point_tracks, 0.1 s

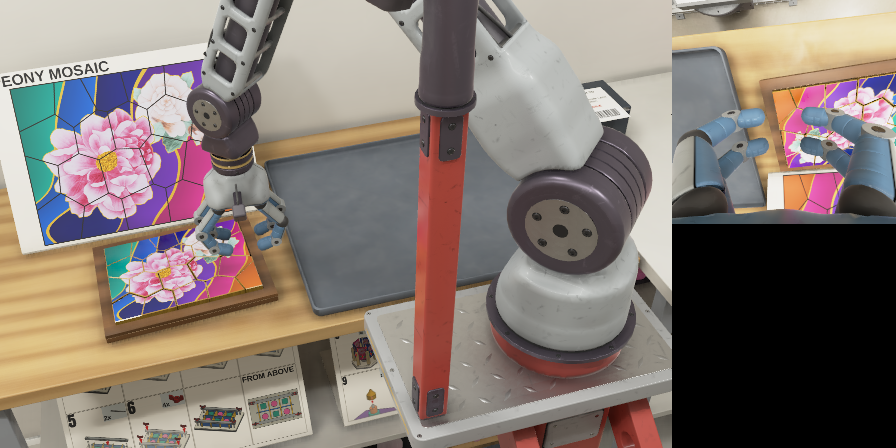R -140 31 1256, 4 77 63, -98 15 -12, 35, tips 18 -26 130, 18 25 130, -18 25 130, -18 -25 130. Base. Camera 903, -4 -78 -63
0: (234.6, 180.1, 1.180)
1: (261.6, 240.6, 1.260)
2: (225.5, 246.1, 1.253)
3: (0.018, -0.026, 0.130)
4: (0.018, 0.025, 0.130)
5: (-0.018, 0.025, 0.130)
6: (-0.018, -0.025, 0.130)
base: (0.000, 0.000, 0.000)

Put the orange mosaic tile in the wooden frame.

0: (230.2, 142.1, 1.127)
1: (259.0, 207.9, 1.206)
2: (221.2, 213.5, 1.199)
5: (-0.018, 0.026, 0.130)
